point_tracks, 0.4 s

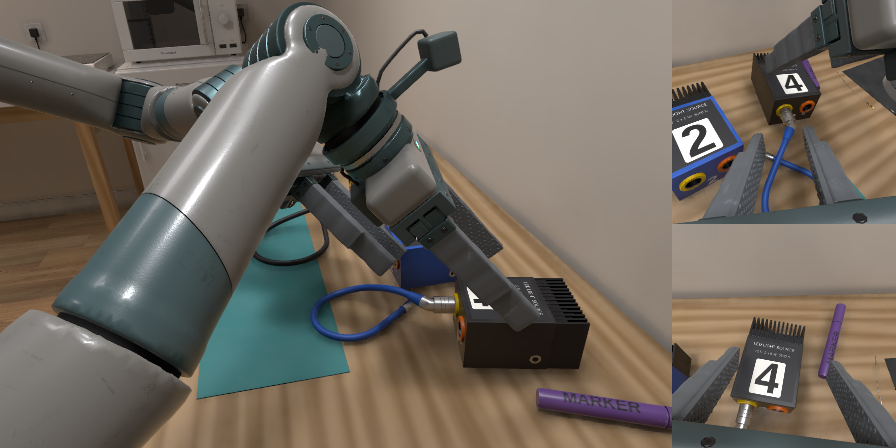R 153 48 440, 69 64 33, -2 48 -88, 96. L 56 35 524, 70 69 -16, -35 15 -92, 42. Camera 353, -5 -88 -47
0: (417.6, 189.1, 0.400)
1: (484.1, 242.4, 0.490)
2: (519.6, 315.5, 0.389)
10: (310.2, 181.2, 0.543)
11: (378.3, 261.0, 0.495)
12: (392.4, 249.2, 0.552)

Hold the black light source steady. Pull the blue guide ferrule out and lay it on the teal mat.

0: (433.7, 176.8, 0.420)
1: (493.5, 237.3, 0.507)
2: (523.3, 302.0, 0.408)
10: (321.6, 190.3, 0.533)
11: (389.5, 275.3, 0.486)
12: (402.2, 262.3, 0.544)
